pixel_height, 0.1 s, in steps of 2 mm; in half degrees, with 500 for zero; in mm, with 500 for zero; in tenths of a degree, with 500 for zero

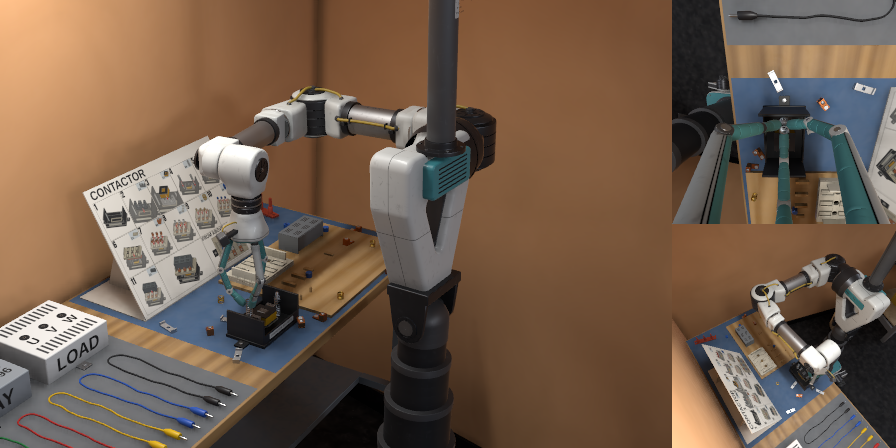R -159 974 1721, 0 100 -1, -50 1 86, 10, tips 0 -11 199, 10 6 200, -10 6 199. Base. Camera 1886, 1 42 91, 100 -2 0

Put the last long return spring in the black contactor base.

R248306448500500500490t500506499i492496497m510494497 B500500500
